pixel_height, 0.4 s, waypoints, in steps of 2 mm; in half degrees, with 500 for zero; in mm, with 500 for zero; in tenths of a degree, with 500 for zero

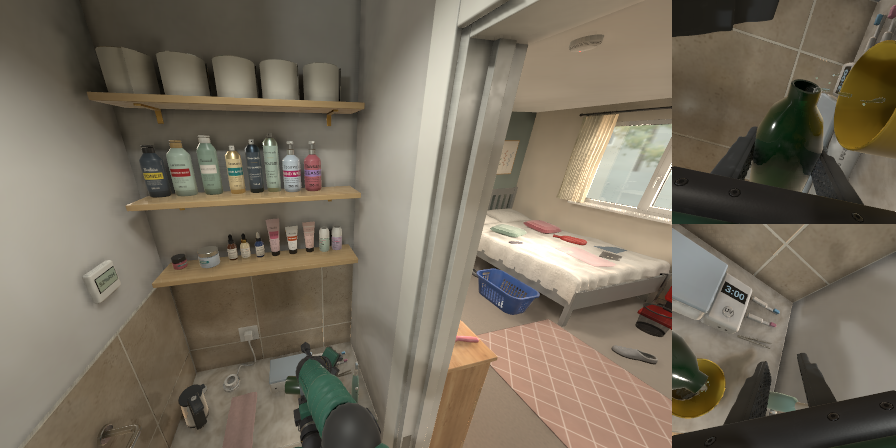R 1 801 619, 31 71 64, 52 -69 51, 34. L -130 871 601, -30 2 96, 7 100 0, 57. Base. Camera 1852, 0 35 94, 100 0 0

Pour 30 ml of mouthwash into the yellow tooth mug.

R335362525 L301379491500500502490 B500500500
